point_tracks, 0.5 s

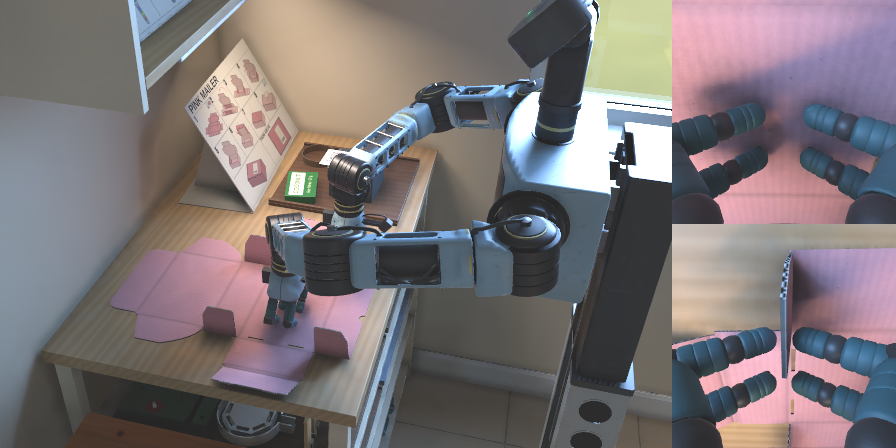R 24 81 1657, -1 82 58, -26 55 -79, 9, tips 19 -12 109, 19 13 109, -19 13 109, -19 -13 109. L -97 194 1577, -2 82 58, -25 56 -79, 23, tips 19 20 109, 19 -19 109, -19 -19 109, -19 20 109. Base. Camera 1062, 1 -82 -58
0: (347.5, 214.7, 1.588)
1: (347.8, 257.2, 1.669)
2: (344.4, 265.4, 1.646)
3: (0.019, -0.012, 0.109)
4: (0.019, 0.013, 0.109)
5: (-0.019, 0.013, 0.109)
6: (-0.019, -0.013, 0.109)
10: (285.8, 272.6, 1.507)
11: (283.8, 325.9, 1.560)
12: (290.2, 312.0, 1.594)
13: (0.019, 0.020, 0.109)
14: (0.019, -0.019, 0.109)
15: (-0.019, -0.019, 0.109)
16: (-0.019, 0.020, 0.109)
base: (0.000, 0.000, 0.000)

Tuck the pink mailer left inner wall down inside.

0: (346.8, 214.8, 1.589)
1: (346.7, 258.6, 1.666)
2: (344.4, 264.1, 1.650)
3: (0.019, -0.007, 0.109)
4: (0.019, 0.008, 0.109)
5: (-0.019, 0.005, 0.109)
6: (-0.019, -0.006, 0.109)
10: (285.9, 277.1, 1.512)
11: (283.6, 331.2, 1.562)
12: (290.9, 315.2, 1.601)
13: (0.019, 0.023, 0.112)
14: (0.019, -0.023, 0.112)
15: (-0.019, -0.023, 0.111)
16: (-0.019, 0.023, 0.112)
